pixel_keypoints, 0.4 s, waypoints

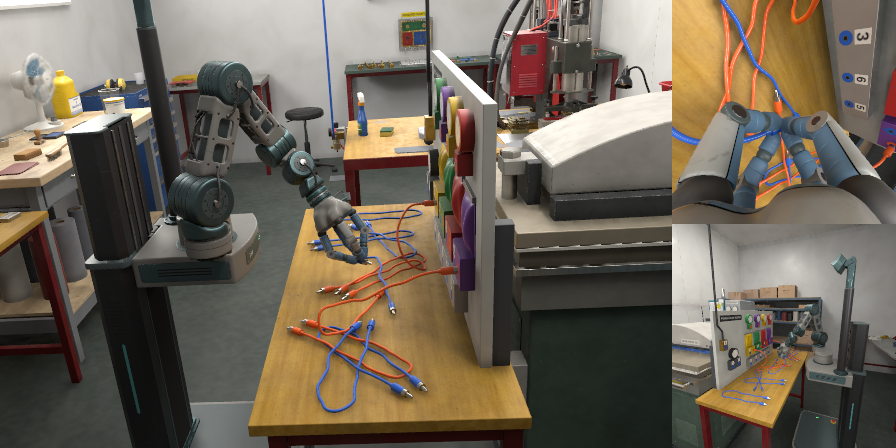R 57 75 1519, 58 82 -2, 8 -9 -99, 6, tips 0 -17 154, 7 0 156, 0 8 157, -18 0 154. Base. Camera 1522, -7 -93 -36

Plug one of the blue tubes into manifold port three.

R528501495561549506564548512t500532476i451500443m500451443r547500454 B500500500
